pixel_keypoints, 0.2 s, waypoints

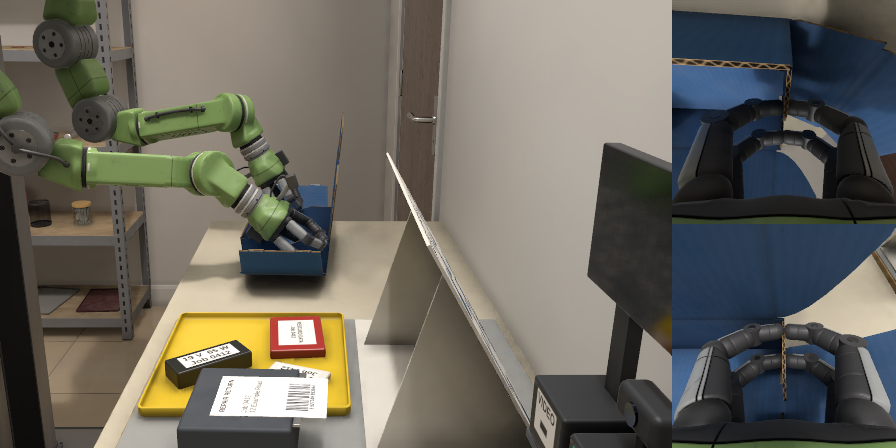R -27 52 1255, 81 56 18, 1 29 -96, 0, tips 19 -7 130, 18 7 130, -18 7 130, -18 -7 130. L -90 -23 1475, 50 83 26, -2 -29 96, 0, tips 19 7 129, 18 -7 131, -18 -5 129, -18 5 129. Base. Camera 456, 1 -96 -29

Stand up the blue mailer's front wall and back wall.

R430492503485539501485545501t499514490i500477482m500478483r500522484 L433417501460486501460491501t500484489i500524481m500521485r500479484 B500500500
